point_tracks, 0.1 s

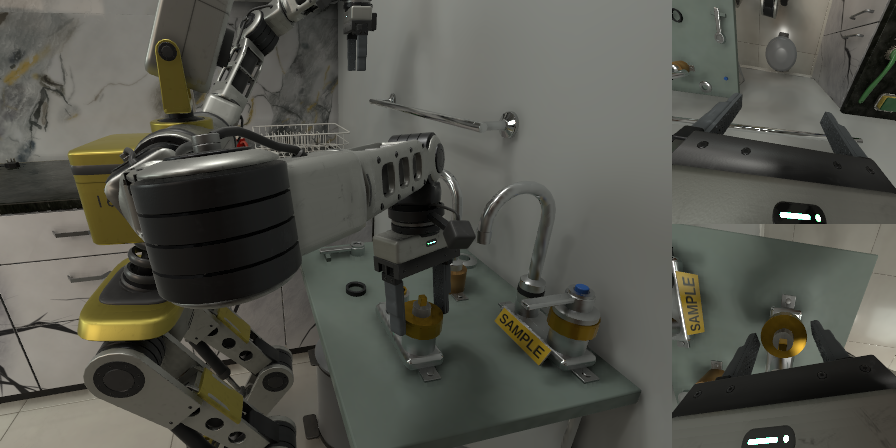R 115 122 498, 10 96 25, -83 22 -51, 72. L 50 -391 903, 1 92 39, -15 -38 91, 110. Base. Camera 379, -1 -92 -39
0: (415.6, 227.9, 0.468)
1: (442.4, 301.5, 0.521)
2: (394.3, 324.8, 0.474)
10: (356.0, 8.8, 0.856)
11: (350.4, 64.9, 0.962)
12: (360.8, 64.4, 0.844)
base: (0.000, 0.000, 0.000)

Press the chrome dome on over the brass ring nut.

0: (410.9, 207.6, 0.468)
1: (438.6, 281.9, 0.524)
2: (391.9, 305.1, 0.474)
10: (355.9, 8.9, 0.857)
11: (350.3, 65.0, 0.963)
12: (360.8, 64.4, 0.844)
